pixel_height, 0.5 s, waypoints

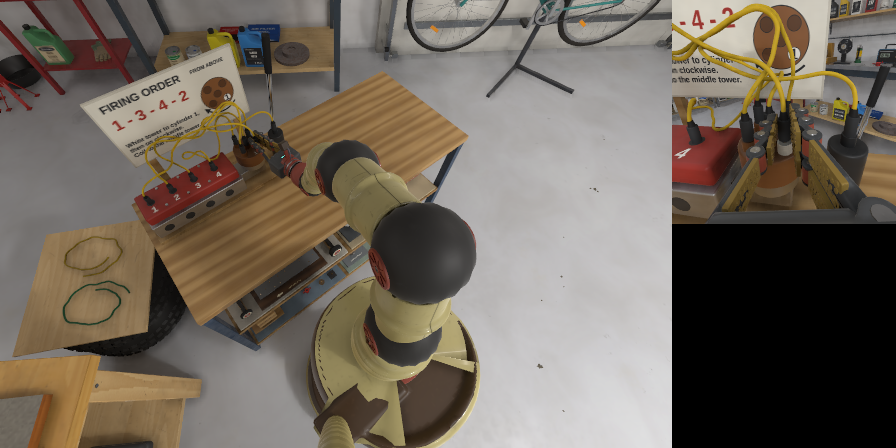R -268 782 744, -72 8 69, 69 -1 72, 15. Base. Camera 960, 0 88 48, 100 0 0

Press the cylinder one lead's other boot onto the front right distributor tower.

R257144160499500499485 B500500500
